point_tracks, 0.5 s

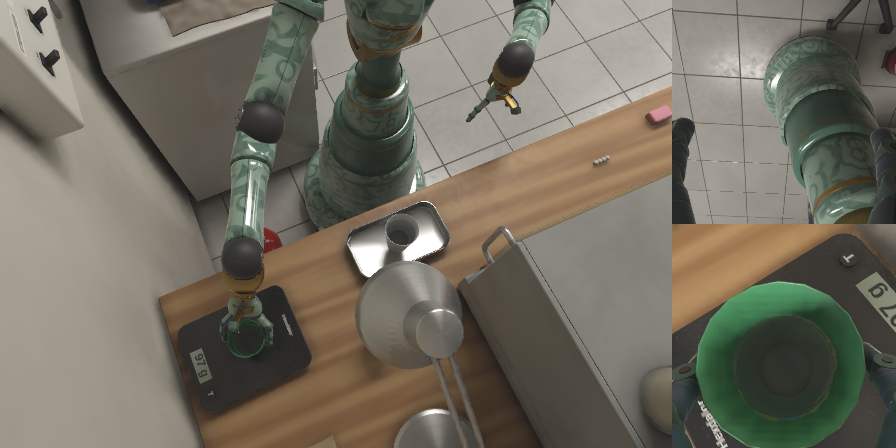R -158 204 841, -6 86 50, -99 -9 5, 68, tips 0 -40 97, 0 39 97. L 344 -254 1070, 1 33 94, -92 38 -13, 83, tips 0 50 96, 0 -49 97. Camera 941, -1 -34 -94
0: (243.1, 283.7, 0.781)
1: (270.5, 340.4, 0.839)
2: (221.3, 335.3, 0.843)
3: (0.000, -0.040, 0.097)
4: (0.000, 0.039, 0.097)
10: (505.5, 76.9, 0.957)
11: (467.6, 118.2, 1.063)
12: (507.8, 102.2, 1.076)
13: (0.000, 0.050, 0.096)
14: (0.000, -0.049, 0.097)

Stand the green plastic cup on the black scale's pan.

0: (243.4, 281.4, 0.780)
1: (274.1, 338.7, 0.838)
2: (218.4, 333.0, 0.843)
3: (0.000, -0.046, 0.097)
4: (0.000, 0.046, 0.097)
10: (505.5, 76.8, 0.957)
11: (467.6, 118.2, 1.063)
12: (507.7, 102.2, 1.076)
